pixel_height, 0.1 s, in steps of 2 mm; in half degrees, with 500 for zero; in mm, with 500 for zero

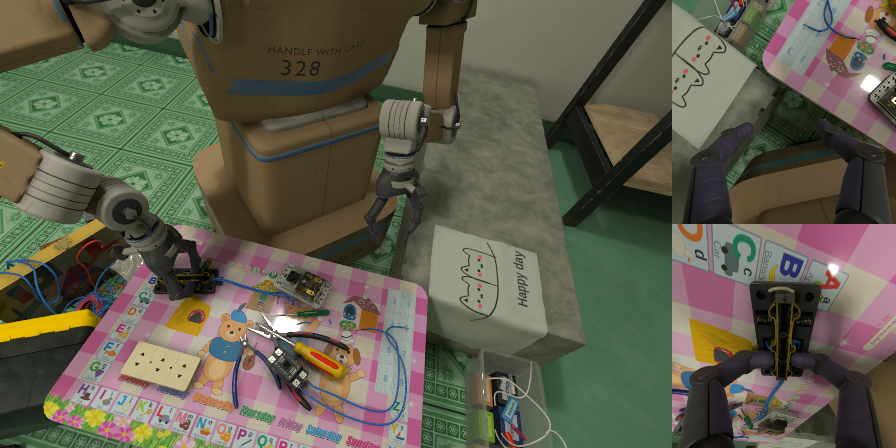R -221 613 325, 26 96 1, -6 0 100, 17, tips 0 -18 130, 0 15 131. L 183 538 424, 14 93 -33, -93 0 -37, 72, tips 0 45 146, 0 -44 147. Camera 890, 8 78 62, 99 -11 0

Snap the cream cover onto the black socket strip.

R194278139500500500485t500507497i500490495 L393230176500500500501t500500500i500500500
